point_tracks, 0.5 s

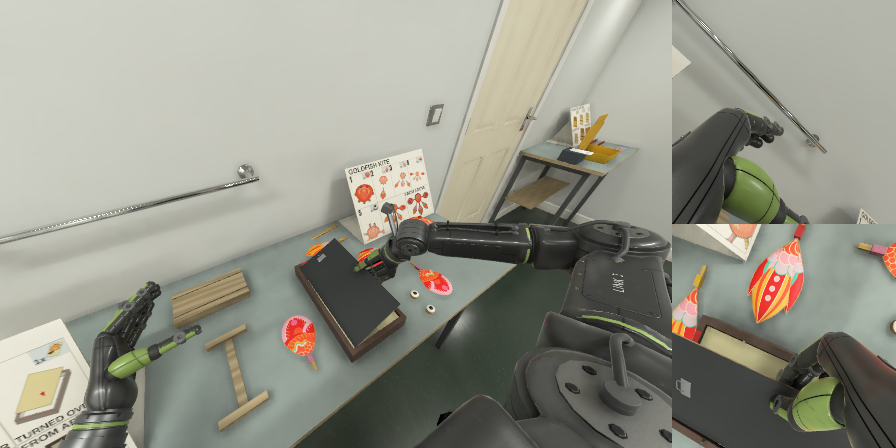R 67 133 658, -79 47 40, 55 24 80, 0, tips 16 43 124, 21 57 126, 4 54 125, -12 52 121, -27 52 109. L -284 147 384, 55 -58 60, 81 54 -23, 96, tips 15 12 123, 21 -106 124, 4 -106 125, -13 -107 122, -28 -104 102. Base. Camera 604, 0 -80 -60
0: (394.4, 251.3, 0.610)
1: (356.3, 268.1, 0.650)
2: (359.5, 268.6, 0.666)
3: (0.016, 0.043, 0.124)
4: (0.021, 0.057, 0.126)
5: (0.004, 0.054, 0.125)
6: (-0.012, 0.052, 0.121)
7: (-0.027, 0.052, 0.109)
10: (83.5, 378.4, 0.312)
11: (191.9, 330.6, 0.370)
12: (148.4, 288.2, 0.397)
13: (0.015, 0.012, 0.123)
14: (0.021, -0.106, 0.124)
15: (0.004, -0.106, 0.125)
16: (-0.013, -0.107, 0.122)
17: (-0.028, -0.104, 0.102)
base: (0.000, 0.000, 0.000)

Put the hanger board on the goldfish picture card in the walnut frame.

0: (394.5, 252.9, 0.611)
1: (356.4, 269.3, 0.651)
2: (359.6, 269.9, 0.667)
3: (0.014, 0.054, 0.120)
4: (0.020, 0.046, 0.122)
5: (0.004, 0.052, 0.123)
6: (-0.012, 0.051, 0.120)
10: (83.3, 378.5, 0.312)
11: (191.8, 330.7, 0.370)
12: (148.3, 288.3, 0.397)
